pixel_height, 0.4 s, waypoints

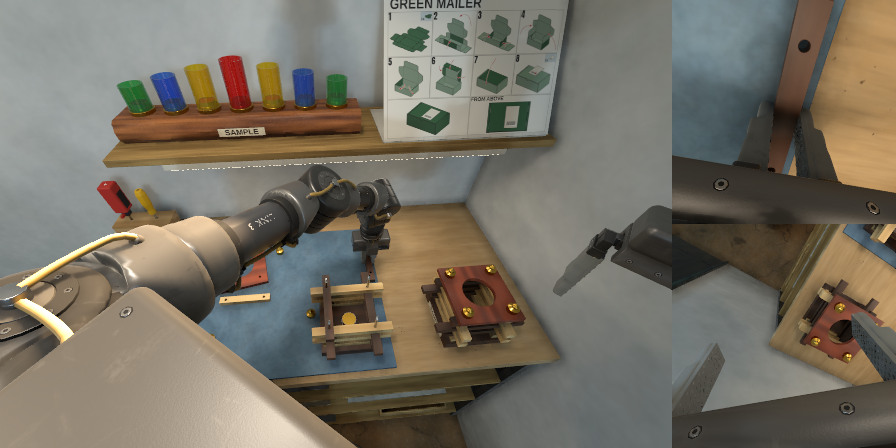R 319 288 137, 0 100 0, -73 0 68, 110. L 105 733 550, 1 100 0, 100 -1 8, 19. Base. Head 32 46. Camera 756, 0 72 70, 100 0 0

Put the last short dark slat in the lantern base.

R625316468 L373244166510499493492 B500500500
